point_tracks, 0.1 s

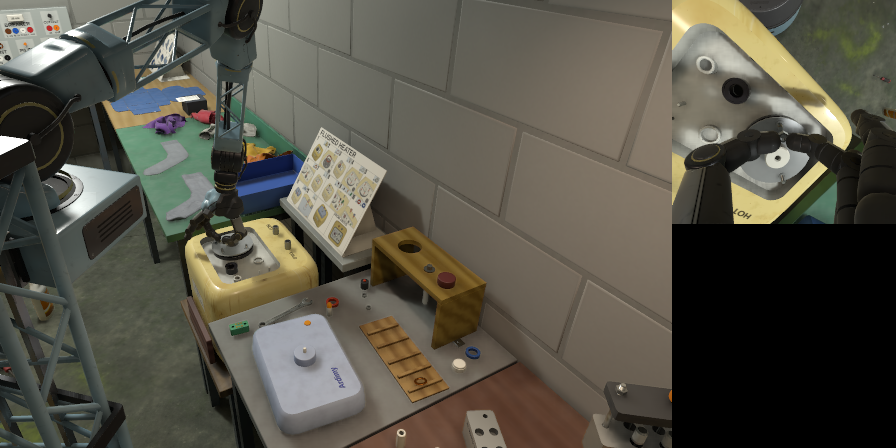R -347 51 1491, -18 85 49, -92 -33 23, 5, tips 0 -16 158, 30 96 176, 0 13 160, -30 103 173. Camera 878, 0 -85 -52
0: (222.8, 205.2, 1.432)
1: (223.8, 241.2, 1.488)
2: (216.5, 238.4, 1.494)
3: (0.000, -0.016, 0.158)
4: (0.030, 0.096, 0.176)
5: (0.000, 0.013, 0.160)
6: (-0.030, 0.103, 0.173)

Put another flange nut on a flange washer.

0: (222.5, 205.3, 1.431)
1: (222.7, 240.9, 1.488)
2: (217.0, 238.7, 1.492)
3: (0.000, -0.012, 0.155)
4: (0.030, 0.095, 0.176)
5: (0.000, 0.007, 0.157)
6: (-0.030, 0.108, 0.170)
